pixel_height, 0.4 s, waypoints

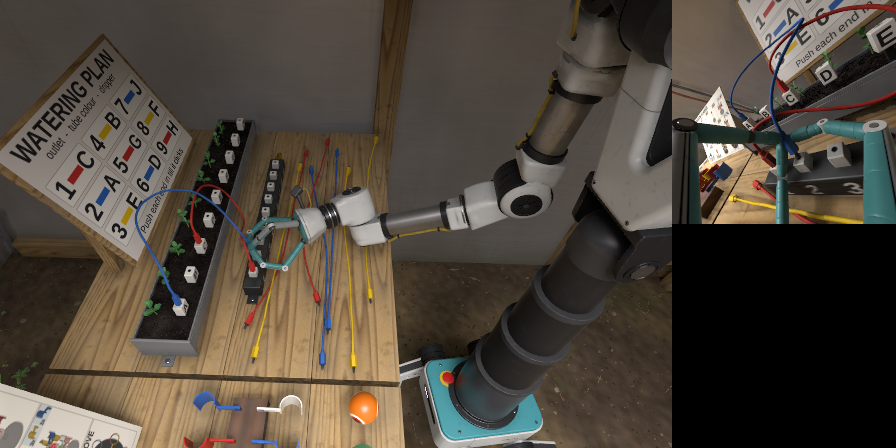R -212 711 530, -90 11 -41, -4 94 35, 8, tips 0 -10 166, 12 9 169, -7 1 166. Base. Camera 786, 0 76 66, 100 -1 0

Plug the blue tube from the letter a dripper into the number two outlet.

R243254067521497482492t500503499i493494496m504500499
